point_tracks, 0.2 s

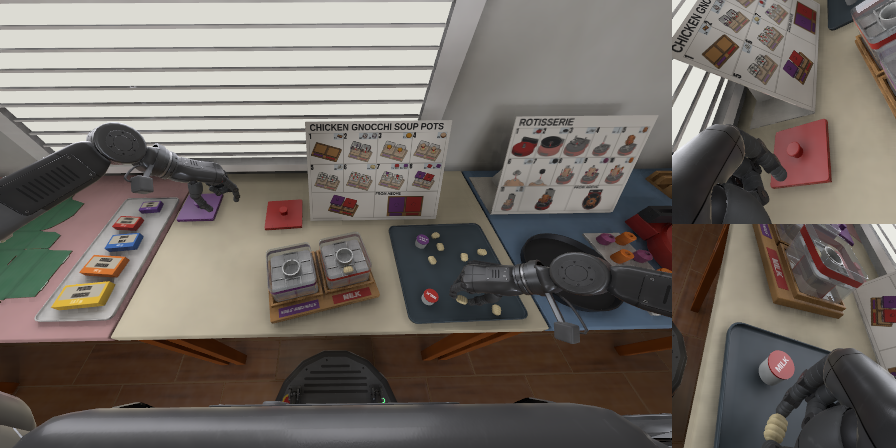R 311 181 546, 0 61 79, -92 -31 25, 11, tips 15 29 124, 16 66 125, 7 44 67, -10 41 60, -22 40 54. L -294 -55 581, 0 61 79, -86 40 -30, 33, tips 15 -13 124, 15 -80 125, 6 -43 74, -10 -41 66, -21 -39 60. Base. Head -1 50. Camera 586, 0 -62 -79
0: (489.0, 276.4, 0.451)
1: (469.2, 299.9, 0.542)
2: (455.9, 295.0, 0.549)
3: (0.015, 0.029, 0.124)
4: (0.016, 0.066, 0.125)
5: (0.007, 0.044, 0.067)
6: (-0.010, 0.041, 0.060)
7: (-0.022, 0.040, 0.054)
10: (199.0, 163.8, 0.485)
11: (210.9, 205.6, 0.572)
12: (231.8, 197.9, 0.589)
13: (0.015, -0.013, 0.124)
14: (0.015, -0.080, 0.125)
15: (0.006, -0.043, 0.074)
16: (-0.010, -0.041, 0.066)
17: (-0.021, -0.039, 0.060)
base: (0.000, 0.000, 0.000)
head: (-0.010, 0.873)

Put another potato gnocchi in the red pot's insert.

0: (480.7, 264.3, 0.433)
1: (459.2, 290.3, 0.525)
2: (450.4, 286.1, 0.531)
3: (0.015, 0.034, 0.123)
4: (0.016, 0.061, 0.124)
5: (0.006, 0.044, 0.067)
7: (-0.021, 0.040, 0.055)
10: (199.0, 163.8, 0.485)
11: (210.8, 205.7, 0.572)
12: (231.9, 197.9, 0.589)
14: (0.015, -0.081, 0.125)
15: (0.006, -0.044, 0.073)
